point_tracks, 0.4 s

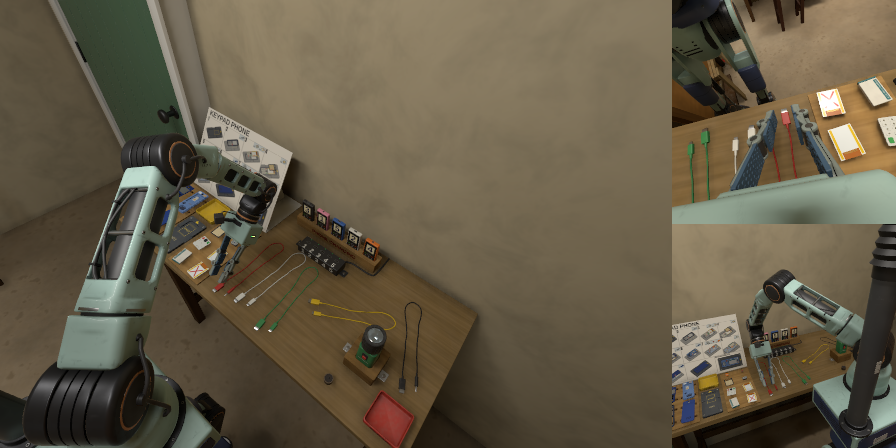R -341 142 935, -47 86 17, -78 -50 37, 28. Base. Camera 867, 7 -68 -73
0: (236.2, 236.4, 0.915)
1: (224.5, 276.0, 0.926)
2: (213.9, 266.8, 0.944)
base: (0.000, 0.000, 0.000)

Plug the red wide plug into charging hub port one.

0: (237.1, 242.8, 0.930)
1: (225.8, 281.7, 0.942)
2: (215.2, 272.6, 0.960)
